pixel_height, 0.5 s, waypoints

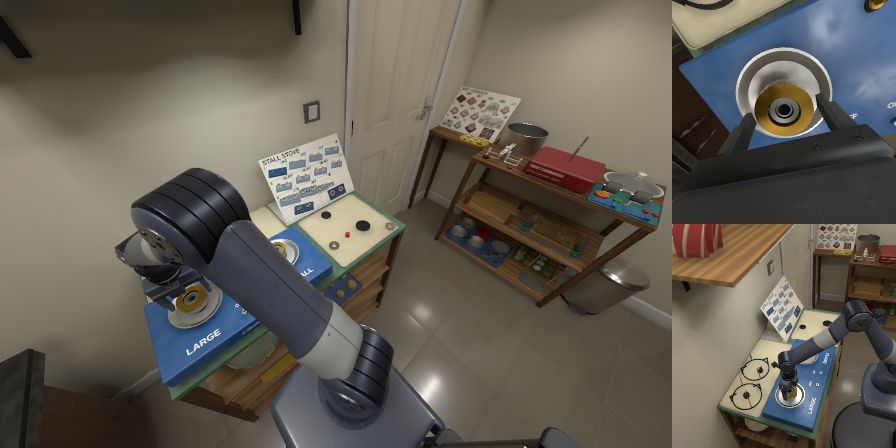R -421 608 309, 0 100 1, 81 -1 59, 88. Base. Camera 729, 0 71 71, 100 0 0

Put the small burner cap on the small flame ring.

R193285151500502501500 B500500500
